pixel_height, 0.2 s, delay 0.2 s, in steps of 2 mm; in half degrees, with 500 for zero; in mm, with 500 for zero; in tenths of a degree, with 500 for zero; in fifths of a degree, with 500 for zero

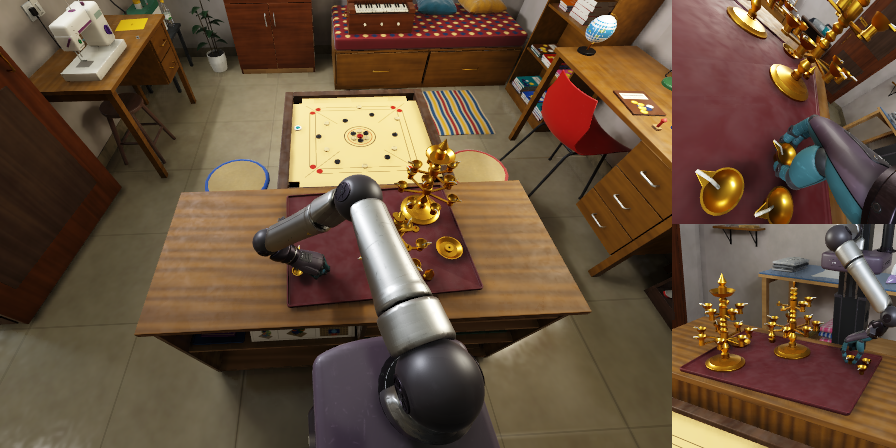R -67 915 458, 7 100 0, 100 -7 -4, 13, tips 15 35 123, 23 62 125, 6 63 124, -10 42 57, -22 42 51. Base. Head -6 54. Camera 1717, 0 81 58, 100 0 0

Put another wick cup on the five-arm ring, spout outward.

R315267406500500500487t502508498i499495499m500498499r500500500l500500500 B500500500 E500500
